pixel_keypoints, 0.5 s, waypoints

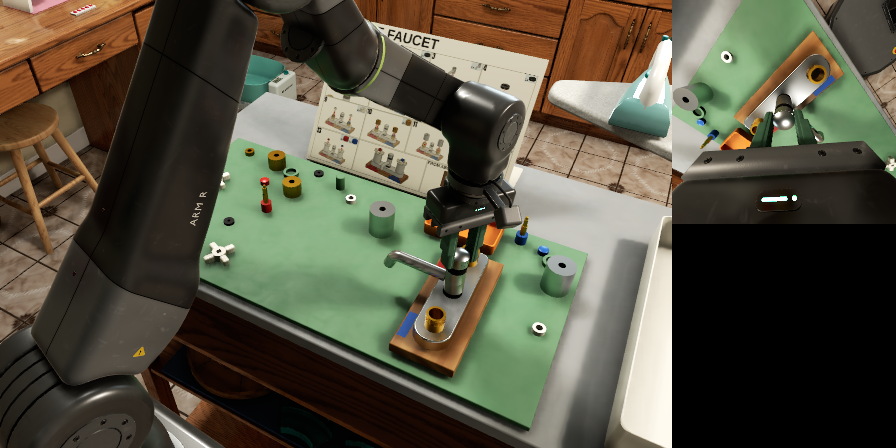R 179 46 830, 0 75 66, -93 24 -27, 29. Base. Camera 715, 0 -75 -66

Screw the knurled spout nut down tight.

R634448499643557477601534522 B500500500
